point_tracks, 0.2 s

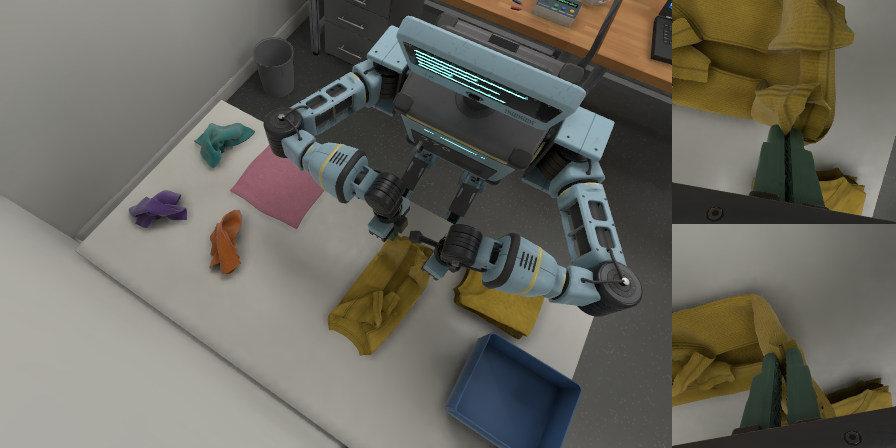R 151 27 1029, 21 46 86, 62 -75 25, 6. L 250 100 1000, -6 27 96, 62 -75 25, 2. Base. Camera 1898, 1 -41 -91
0: (387.3, 211.5, 0.925)
1: (388.5, 236.9, 1.026)
2: (394.2, 229.5, 1.032)
10: (446.4, 252.5, 0.885)
11: (433.1, 258.1, 1.003)
12: (428.4, 264.7, 0.998)
base: (0.000, 0.000, 0.000)

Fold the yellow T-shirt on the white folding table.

0: (381.8, 218.1, 0.909)
1: (383.7, 242.8, 1.010)
2: (389.6, 235.2, 1.016)
10: (442.5, 260.2, 0.869)
11: (429.2, 264.8, 0.988)
12: (424.8, 270.9, 0.983)
